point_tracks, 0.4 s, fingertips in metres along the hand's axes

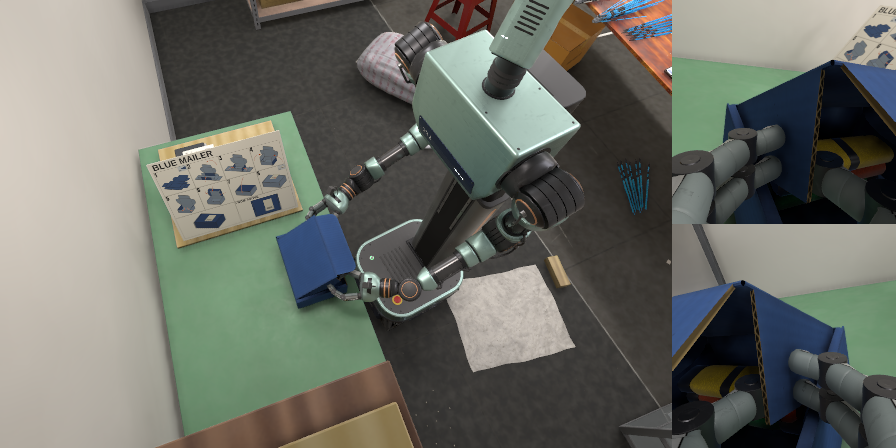R -77 7 1287, -69 70 -15, -67 -56 49, 1, tips 0 -7 145, 12 11 146, -12 13 148. L -8 188 1203, -97 -4 22, 9 -96 25, 3, tips 0 12 145, 12 -7 147, -12 -9 147. Base. Camera 2038, 2 -43 -90
0: (337.0, 200.0, 1.304)
1: (314.0, 226.9, 1.282)
2: (309.9, 223.3, 1.292)
3 thumb: (0.000, -0.007, 0.145)
4 index: (0.012, 0.011, 0.146)
5 middle: (-0.012, 0.013, 0.148)
10: (370.7, 286.1, 1.176)
11: (332.6, 279.6, 1.206)
12: (331.9, 287.0, 1.200)
13 thumb: (0.000, 0.012, 0.145)
14 index: (0.012, -0.007, 0.147)
15 middle: (-0.012, -0.009, 0.147)
base: (0.000, 0.000, 0.000)

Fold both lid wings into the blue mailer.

0: (336.6, 200.4, 1.306)
1: (313.7, 227.4, 1.283)
2: (309.9, 224.1, 1.293)
3 thumb: (0.000, 0.003, 0.141)
4 index: (0.012, 0.004, 0.144)
5 middle: (-0.012, 0.001, 0.143)
10: (377.9, 289.7, 1.161)
11: (341.6, 275.6, 1.204)
12: (338.3, 289.2, 1.189)
13 thumb: (0.000, 0.025, 0.145)
14 index: (0.012, -0.024, 0.146)
15 middle: (-0.012, -0.024, 0.146)
